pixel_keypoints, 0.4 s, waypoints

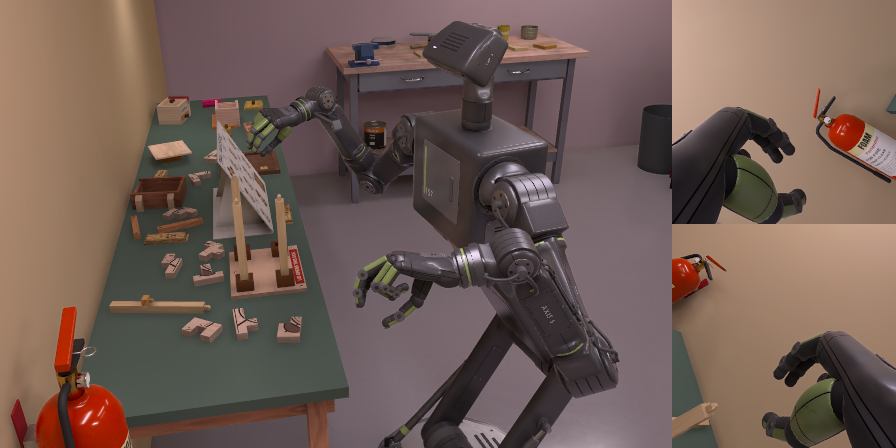R -196 -190 1657, -62 77 13, -41 -18 -89, 35, tips 15 22 124, 24 72 125, 7 72 125, -10 40 66, -21 39 60. L 61 131 999, -62 77 13, 78 63 -3, 36, tips 15 -21 124, 24 -72 126, 6 -72 125, -10 -40 66, -21 -40 59. Base. Camera 952, -3 -90 -44

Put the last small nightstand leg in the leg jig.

R451332500428392500417383500t500500500m500500500l500500500 L588536500554643500524606500t500500500i500500500r500500500l500500500 B552593515
